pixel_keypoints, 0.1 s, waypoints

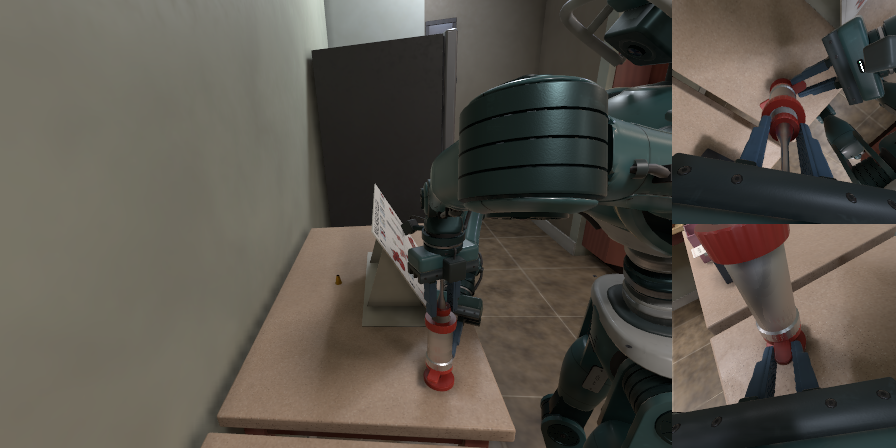R 228 261 680, -38 79 -48, -85 -10 51, 19. L 195 151 597, 10 93 36, 96 -19 21, 32. Base. Camera 555, -10 -93 -36

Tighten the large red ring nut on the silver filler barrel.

R619608499612686507603682493 L605533500615616499592625501 B500500500
